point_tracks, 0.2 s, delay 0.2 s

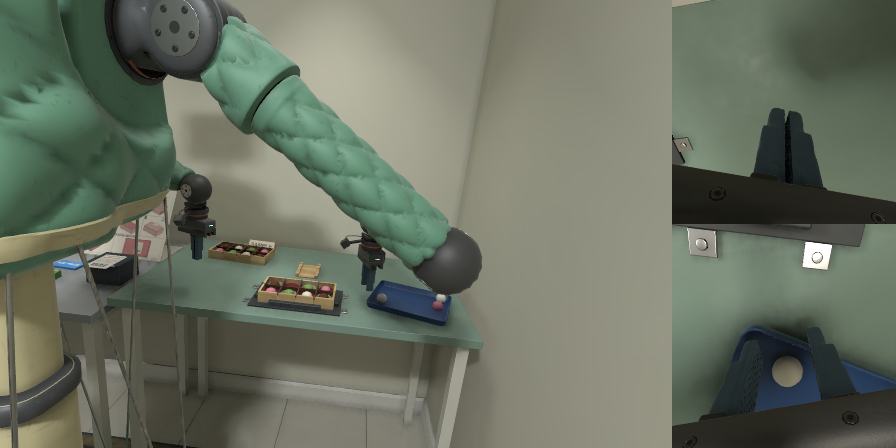R 100 194 1170, -9 97 24, -26 -26 93, 38. L -431 97 1128, -9 96 25, -90 -19 40, 2. Base. Camera 541, 9 -96 -26
0: (370.2, 247.8, 1.141)
1: (369.2, 287.0, 1.143)
2: (363.2, 279.6, 1.198)
10: (195.8, 216.9, 1.097)
11: (193.4, 253.5, 1.132)
12: (198.7, 255.1, 1.123)
base: (0.000, 0.000, 0.000)

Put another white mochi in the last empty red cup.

0: (386.4, 249.5, 1.149)
1: (384.7, 288.4, 1.151)
2: (379.3, 280.9, 1.206)
10: (195.7, 216.9, 1.097)
11: (193.0, 253.3, 1.133)
12: (199.2, 255.2, 1.123)
